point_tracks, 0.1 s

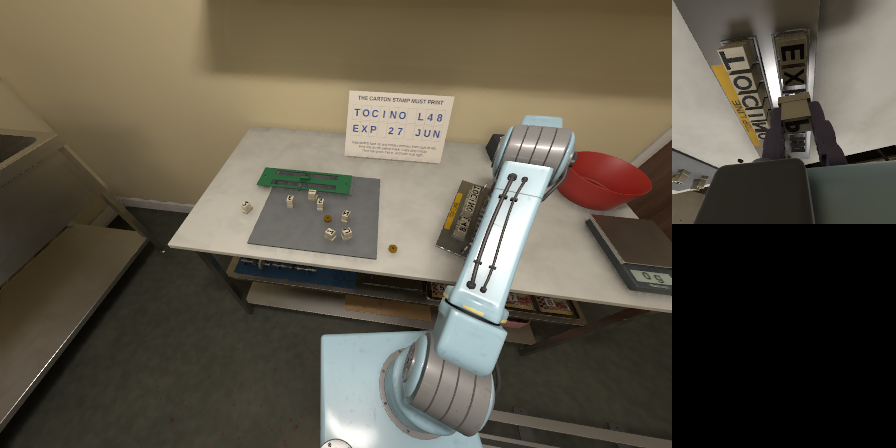R 530 -106 810, -1 63 78, 90 34 -27, 25. Base. Camera 1450, 0 -63 -78
0: (512.4, 162.3, 0.717)
1: (484.7, 189.6, 0.816)
2: (498.9, 193.6, 0.804)
base: (0.000, 0.000, 0.000)

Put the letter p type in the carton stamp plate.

0: (511.3, 163.3, 0.721)
1: (488.0, 191.3, 0.817)
2: (494.3, 193.3, 0.811)
